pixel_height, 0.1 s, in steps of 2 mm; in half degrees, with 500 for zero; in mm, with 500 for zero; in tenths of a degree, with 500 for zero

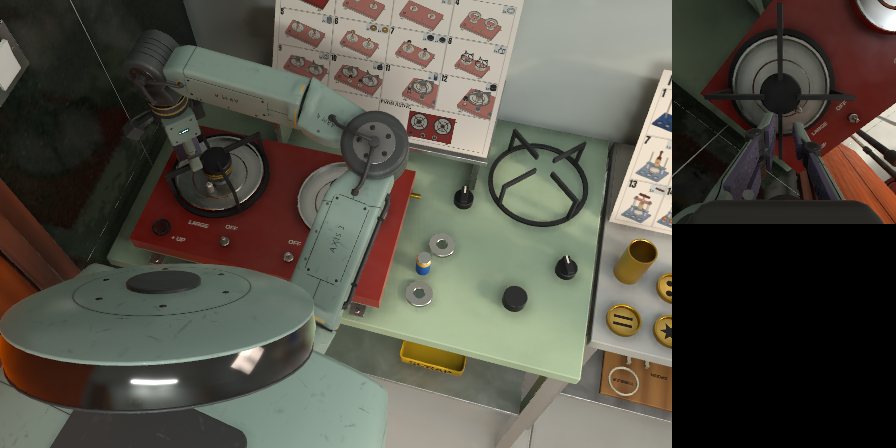R -311 997 716, 0 100 0, 48 0 -88, 22. Base. Camera 1918, -4 87 49, 100 5 0

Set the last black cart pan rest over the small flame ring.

R210151471500500500502 B500500500
